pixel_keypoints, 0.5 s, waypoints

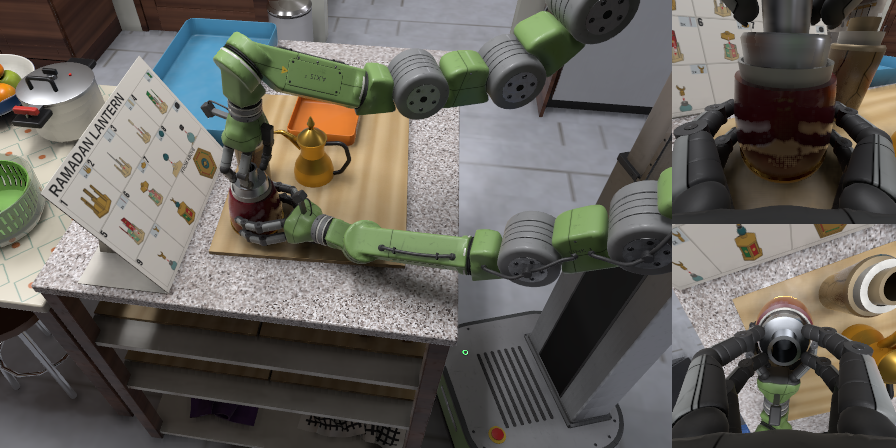R -174 -105 1058, -10 62 78, 38 -70 60, 40, tips 19 -28 146, 18 27 146, -18 28 146, -18 -28 146. L -162 -32 1133, -85 -27 45, 50 -66 57, 100, tips 19 58 148, 18 -58 147, -18 -59 147, -18 59 147. Base. Camera 879, -2 -66 -75

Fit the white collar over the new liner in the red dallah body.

R409344493402433488420396499t500491501i500509500m500509500r500491500 L470498500437453497409500504t500470499i501553492m500555492r500439490 B500500500
